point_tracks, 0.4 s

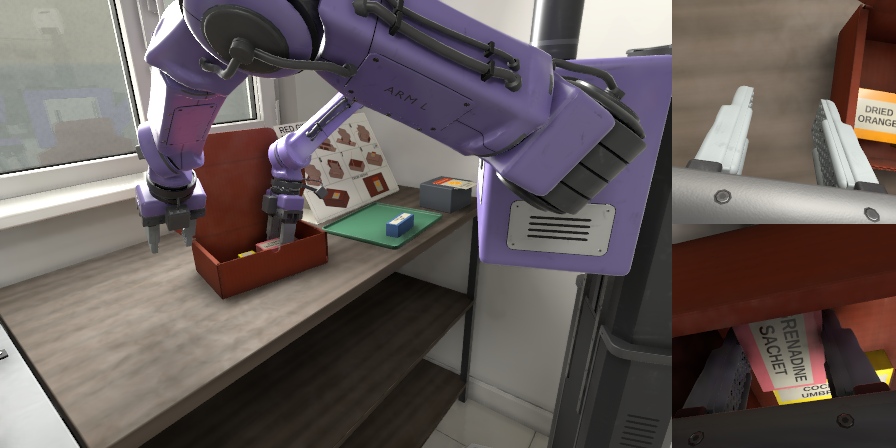R -132 49 904, -15 97 20, 57 25 -78, 51. L -290 28 691, -30 66 69, 82 -18 54, 45. Base. Camera 382, -4 -94 -35
0: (284.2, 193.0, 0.880)
1: (270.8, 239.9, 0.932)
2: (285.0, 249.0, 0.877)
10: (170.7, 189.6, 0.609)
11: (188.5, 235.2, 0.709)
12: (149.4, 242.7, 0.673)
base: (0.000, 0.000, 0.000)

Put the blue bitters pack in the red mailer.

0: (284.3, 195.7, 0.882)
1: (269.5, 241.5, 0.940)
2: (286.7, 252.7, 0.873)
10: (171.0, 189.7, 0.608)
11: (188.7, 235.2, 0.708)
12: (149.6, 242.7, 0.673)
